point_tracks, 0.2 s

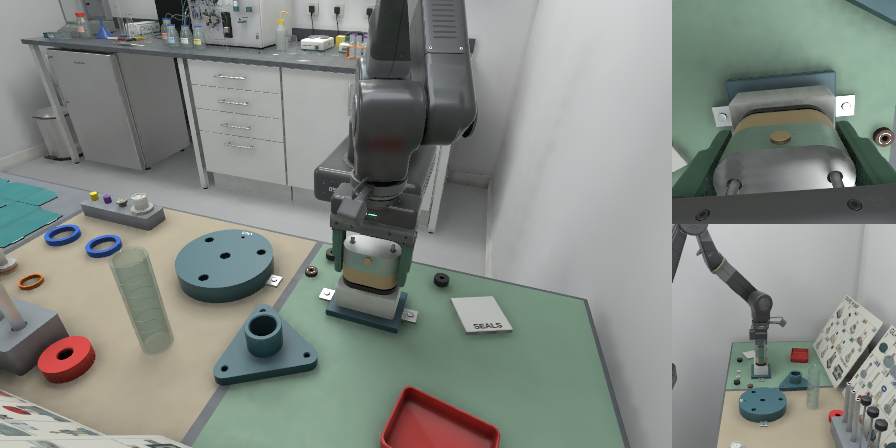R 50 65 555, -2 84 54, -94 -20 27, 82. Base. Camera 1279, 2 -84 -54
0: (376.0, 195.2, 0.490)
1: (404.3, 276.3, 0.542)
2: (336.2, 260.2, 0.569)
base: (0.000, 0.000, 0.000)

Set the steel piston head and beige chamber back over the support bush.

0: (375.6, 195.6, 0.490)
1: (400.4, 275.9, 0.543)
2: (339.0, 261.3, 0.568)
